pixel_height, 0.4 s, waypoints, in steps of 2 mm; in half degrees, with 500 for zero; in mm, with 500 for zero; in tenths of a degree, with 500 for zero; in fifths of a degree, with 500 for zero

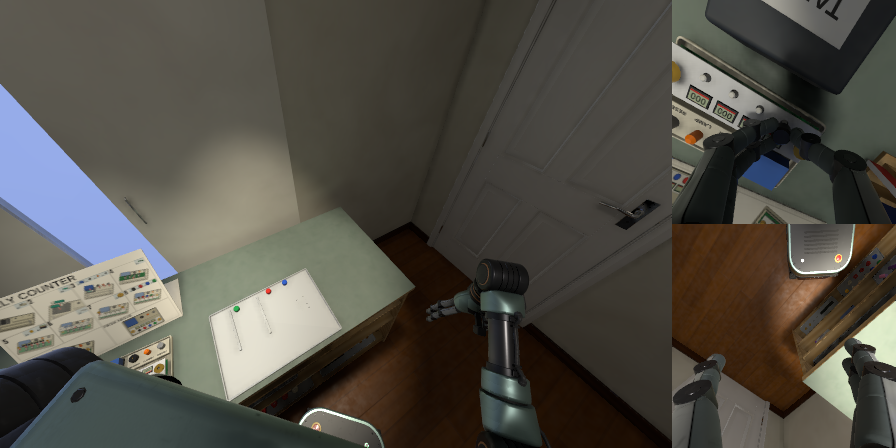R 347 650 247, 0 100 0, -97 0 23, 126, tips 0 -75 146, 12 74 147, -12 74 147. L -692 818 86, 2 100 4, -55 5 -84, 11, tips 0 14 145, 12 -14 146, -12 -15 147. Base. Head 14 46. Camera 1664, 0 72 69, 100 0 0

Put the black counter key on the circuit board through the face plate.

R456319507500500500500 L095399423500498500489t500482492i500513494m500517493 B500500500
